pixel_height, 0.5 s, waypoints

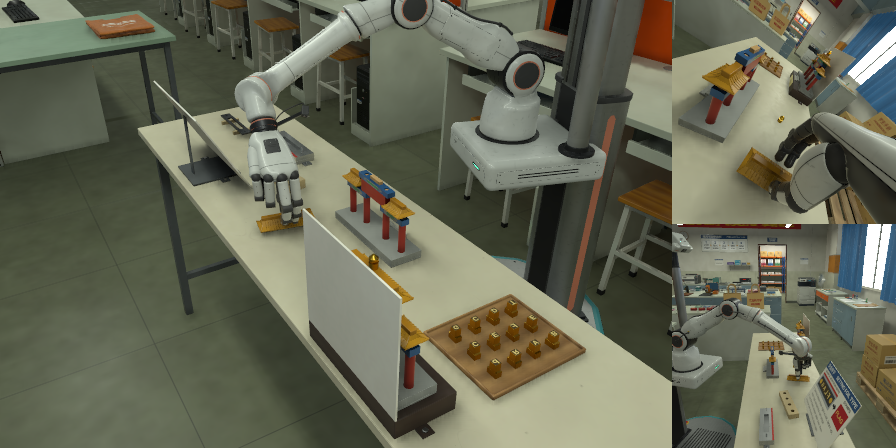R -134 741 1283, 2 100 -6, 30 -6 -95, 33, tips 22 39 177, 34 94 178, 9 94 178, -14 57 94, -31 56 85. Base. Camera 781, -1 52 86, 100 2 0

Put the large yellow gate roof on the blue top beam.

R286211040500500500490t500506500i500494500m500495500r500500500l500500500 B500500500
